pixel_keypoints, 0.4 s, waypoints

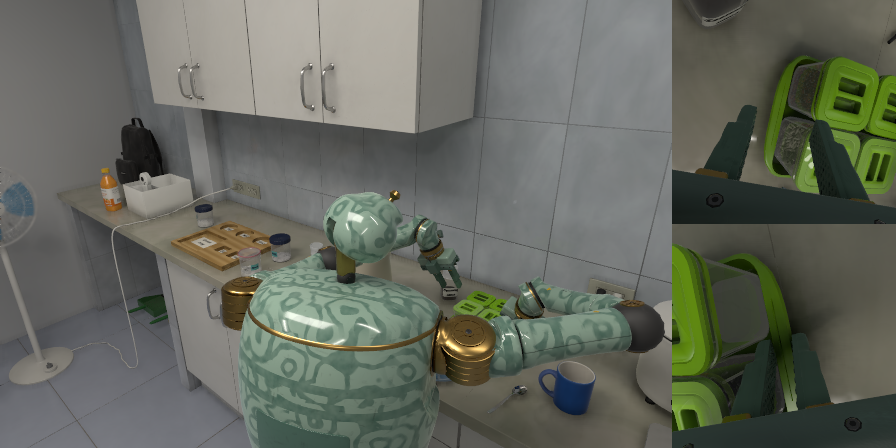R 508 314 1273, 4 66 75, 71 52 -48, 15. L 354 183 1380, 49 80 36, 68 -9 -73, 44. Base. Camera 818, -3 -93 -37

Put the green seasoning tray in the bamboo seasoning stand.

R688632501673660498680666503 L598547502621592505607592498 B500500500
